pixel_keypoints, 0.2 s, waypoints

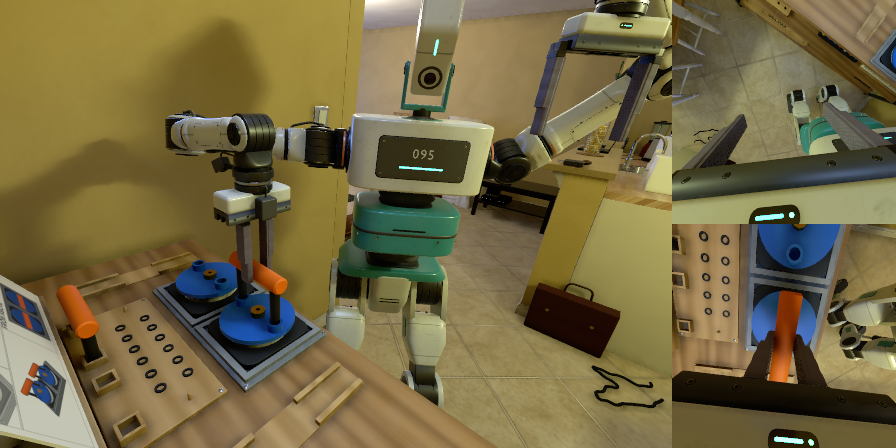R -153 92 606, -7 93 37, 67 -24 71, 31. L 417 -160 540, -7 93 37, -100 -7 0, 128. Base. Camera 1272, 7 -93 -37

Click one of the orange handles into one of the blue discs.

R418494507411584513429573501 L766243500 B500500500
